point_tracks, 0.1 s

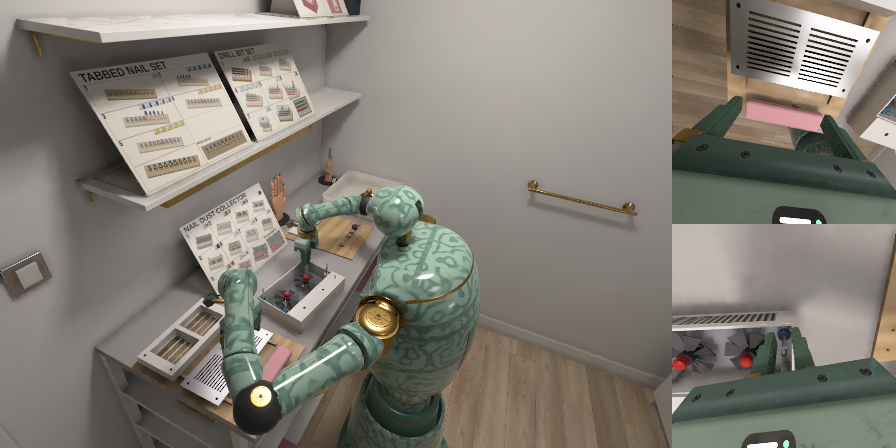R -119 142 1411, -7 83 55, 39 -48 78, 22. L -253 321 971, -8 84 54, 43 -47 78, 110. Base. Camera 971, 7 -83 -55
0: (305.6, 234.0, 1.345)
1: (302.5, 261.7, 1.395)
2: (307.3, 255.8, 1.427)
10: (239.4, 309.7, 0.906)
11: (256.7, 324.3, 1.022)
12: (226.8, 358.8, 0.921)
base: (0.000, 0.000, 0.000)

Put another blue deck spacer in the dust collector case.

0: (305.5, 233.3, 1.344)
1: (301.9, 261.7, 1.389)
2: (307.7, 254.5, 1.429)
10: (239.5, 309.7, 0.906)
11: (256.7, 324.2, 1.022)
12: (226.8, 358.7, 0.921)
